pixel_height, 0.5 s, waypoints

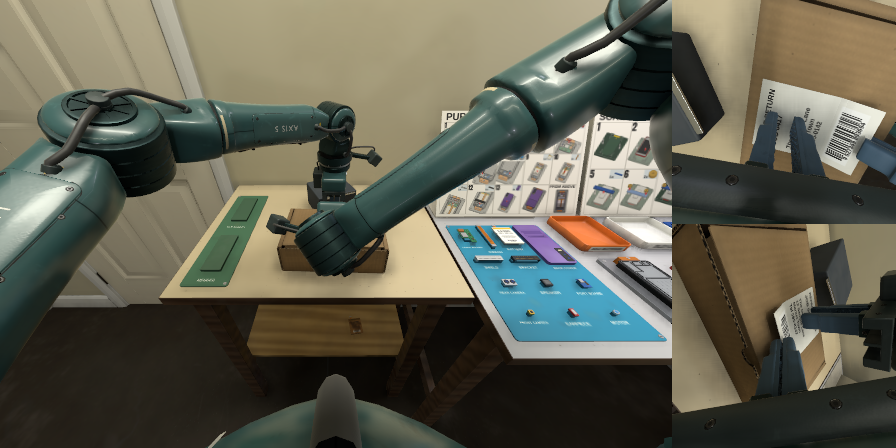R -4 302 356, 3 61 79, 2 -79 61, 1. L -2 312 443, 1 100 4, -4 4 -100, 16. Base. Head 0 38. Camera 401, 0 61 79, 100 0 0

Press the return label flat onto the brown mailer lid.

R333233097498500500511 L334215080500500500499 B500500500
